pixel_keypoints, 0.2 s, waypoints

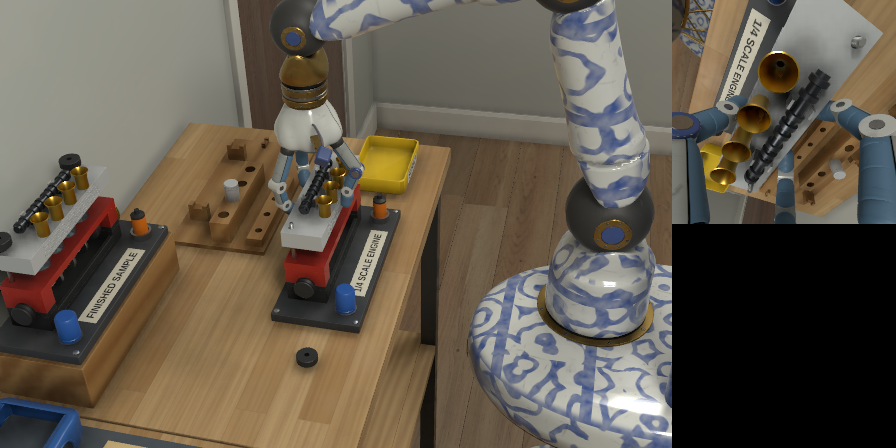R -32 -42 1316, 5 80 60, -96 -12 25, 66, tips 0 -46 147, 33 21 146, -32 21 146. Base. Camera 872, -5 -80 -60

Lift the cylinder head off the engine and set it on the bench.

R468329495499446496450438493t500517497i494488498m506487497
